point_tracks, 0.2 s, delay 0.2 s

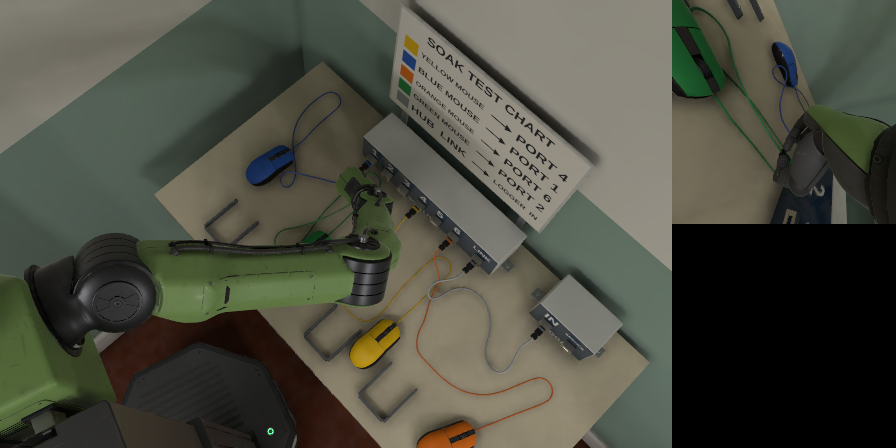R 64 -70 1454, 39 2 92, -72 -62 32, 3, tips 18 34 107, 18 58 108, 7 46 62, -10 43 55. Base. Camera 1376, -1 -35 -94
0: (343.0, 187.4, 1.343)
1: (367.6, 194.3, 1.450)
2: (360.0, 188.1, 1.457)
3: (0.018, 0.034, 0.107)
4: (0.018, 0.058, 0.108)
5: (0.007, 0.046, 0.062)
6: (-0.010, 0.043, 0.055)
base: (0.000, 0.000, 0.000)

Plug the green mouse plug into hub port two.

0: (350.4, 184.8, 1.346)
1: (375.1, 189.2, 1.452)
2: (368.4, 183.8, 1.458)
3: (0.018, 0.044, 0.101)
4: (0.020, 0.048, 0.102)
5: (0.007, 0.045, 0.062)
